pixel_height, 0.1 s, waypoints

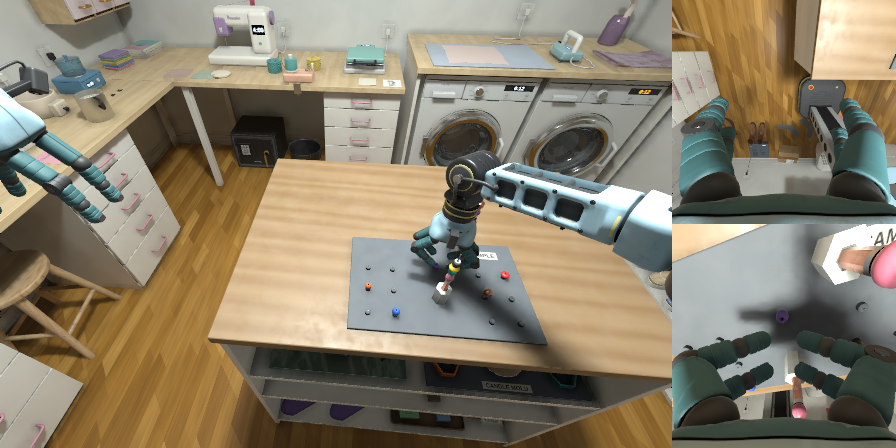R 222 516 377, -5 99 -14, 94 0 -34, 21, tips 19 -19 109, 19 19 109, -19 18 109, -19 -19 109. L -350 240 273, 0 100 0, 100 0 -9, 112, tips 19 66 131, 19 -66 131, -19 -66 131, -19 66 131. Base. Camera 562, 0 72 69, 100 0 0

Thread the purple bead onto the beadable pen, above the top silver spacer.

R436269026501500500500t500500500i500500499m500500499r500501500 L051199323 B500500500
